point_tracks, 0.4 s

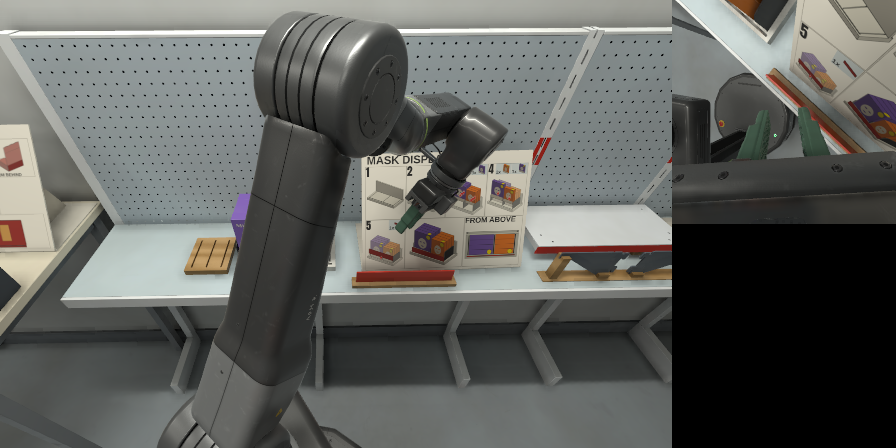R 151 1 685, -42 67 62, 65 -26 72, 29. Base. Head -36 42. Camera 653, 0 -74 -67
0: (439.5, 181.8, 0.611)
1: (399.4, 226.4, 0.667)
2: (410.5, 220.6, 0.702)
base: (0.000, 0.000, 0.000)
head: (-0.629, 0.739)

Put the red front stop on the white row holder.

0: (477.3, 191.1, 0.618)
1: (437.6, 237.5, 0.670)
2: (437.5, 224.8, 0.709)
